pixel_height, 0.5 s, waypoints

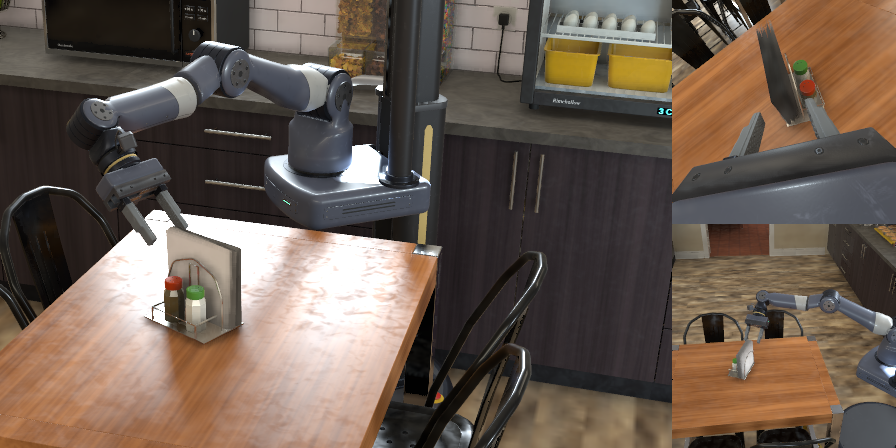R -259 718 1651, 59 64 -49, -64 1 -77, 58. Camera 846, 1 39 92, 100 -3 0

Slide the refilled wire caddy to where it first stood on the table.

R155188171500500500500
